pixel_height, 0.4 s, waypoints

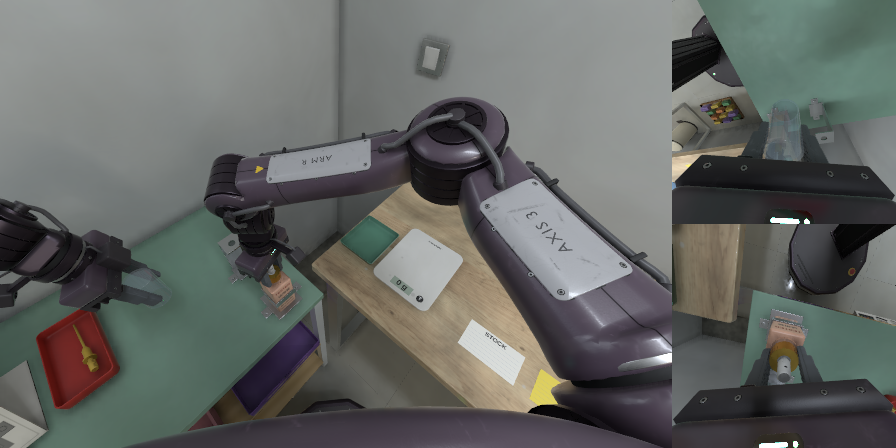R -145 535 293, -1 100 0, -42 0 -91, 36. L -332 436 212, 31 94 15, -45 0 89, 43. Base. Camera 648, 0 77 64, 100 0 0

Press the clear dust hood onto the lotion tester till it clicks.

R271272115500501500516 L152285212500500500490 B500500500
